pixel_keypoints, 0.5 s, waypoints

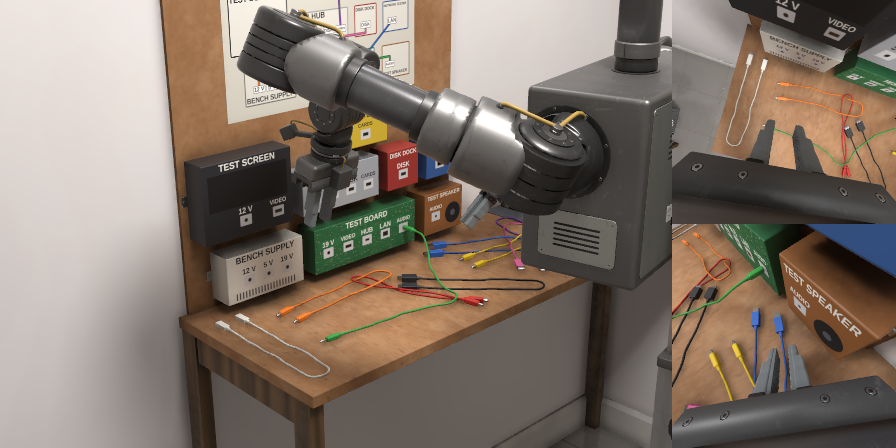R 291 -7 2103, -62 77 10, -27 -33 90, 14. L -31 -13 1673, -16 85 50, 69 -27 67, 26. Base. Camera 780, -2 -94 -35

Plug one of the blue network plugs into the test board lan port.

R648456502616523503613518497 L492397500 B500500500
